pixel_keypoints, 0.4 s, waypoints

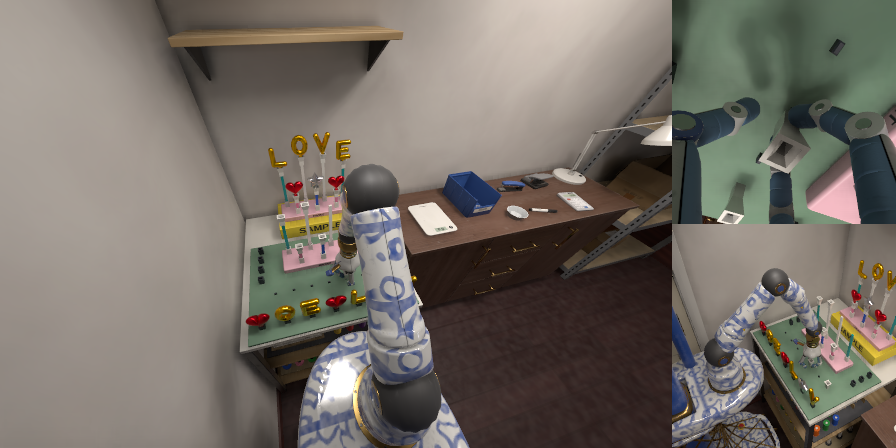R 43 204 881, 0 71 71, -24 -69 69, 25, tips 0 -31 146, 15 4 142, -14 4 143. Base. Head -14 45. Camera 813, 0 -71 -71

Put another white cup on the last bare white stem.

R505487415505529426503520417t500500500i486497493m514497493 B500500500
